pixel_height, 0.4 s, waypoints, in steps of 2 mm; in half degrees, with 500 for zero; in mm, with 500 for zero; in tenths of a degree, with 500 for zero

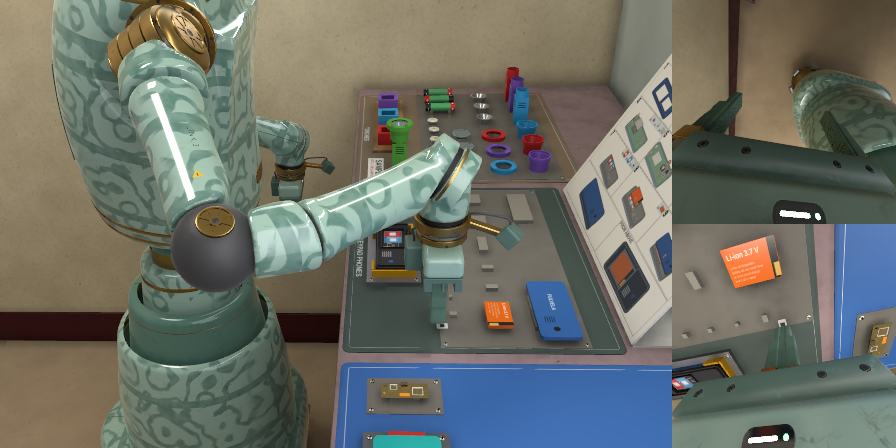R 113 607 780, -1 100 0, -5 0 -100, 0. L -129 863 1463, -1 100 -1, -3 -1 -100, 110. Base. Camera 1433, -2 51 86, 100 4 0

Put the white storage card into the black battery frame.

R442317409499500500500 L293221285501501499500 B500500500
